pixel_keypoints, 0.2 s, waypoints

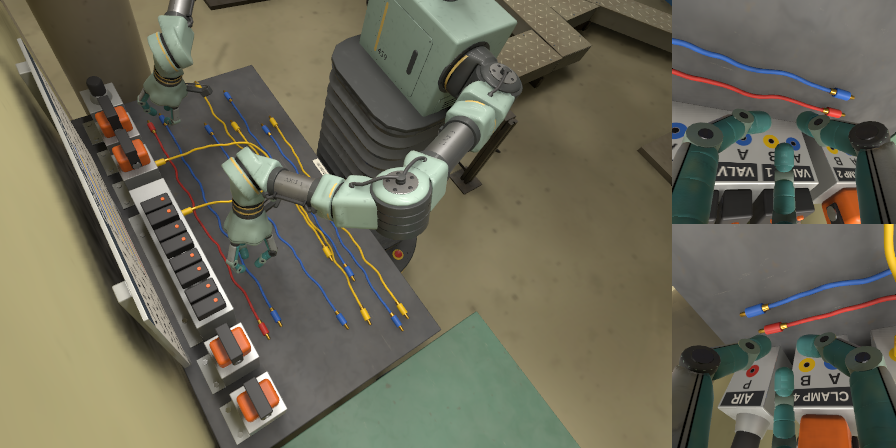R -439 -284 1061, -42 31 85, -34 82 -46, 26, tips 0 -21 147, 18 11 147, -18 11 147. L -191 80 909, -14 72 68, 99 13 7, 26, tips 0 21 146, 18 -11 147, -18 -10 147. Base. Camera 962, 15 -47 -87

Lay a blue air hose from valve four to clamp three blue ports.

R320284512328317514318330519i500500500m500500500 L422542474436592486418596481t500500500i500500500m500500499 B500500500
